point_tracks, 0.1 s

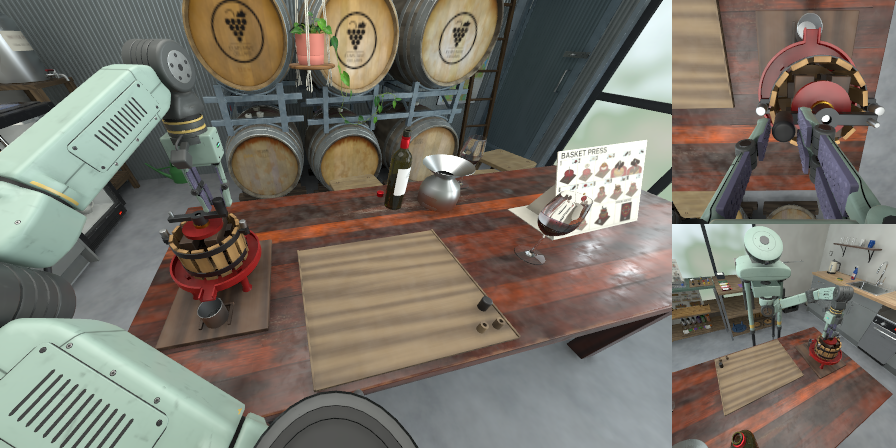R -269 -56 506, 1 76 65, -98 13 -14, 30. Base. Head 0 40. Camera 554, 0 -77 -64
0: (193.9, 145.6, 0.429)
1: (227.5, 196.8, 0.510)
2: (204.1, 199.2, 0.503)
base: (0.000, 0.000, 0.000)
head: (-0.001, 0.699)

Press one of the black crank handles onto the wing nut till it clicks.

0: (194.0, 131.0, 0.408)
1: (229.8, 186.3, 0.491)
2: (203.8, 188.9, 0.483)
